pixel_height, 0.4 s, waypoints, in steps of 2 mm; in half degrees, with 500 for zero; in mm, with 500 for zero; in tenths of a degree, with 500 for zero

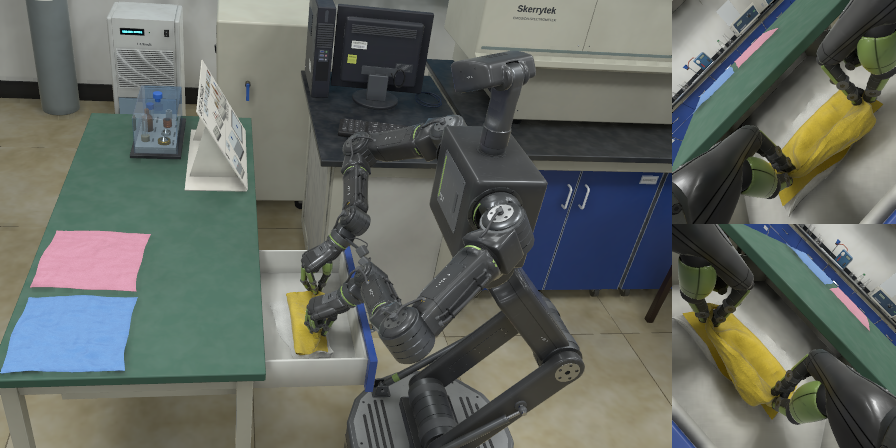R 53 1186 1486, 1 100 0, -93 1 -36, 0, tips 16 36 125, 25 49 125, 8 52 126, -10 43 56, -22 42 51. L 70 1188 1322, -1 100 0, 99 1 -11, 0, tips 10 -38 125, 22 -47 125, 6 -52 125, -10 -43 56, -22 -42 51. Base. Camera 1918, 5 55 84, 100 -9 0

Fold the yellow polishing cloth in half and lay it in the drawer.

R315288365500501500500t504532485i494486494m497485491r500500500l500500500 L320329364500499499500t508467485i497514493m499515492r500500500l501501501 B501500500
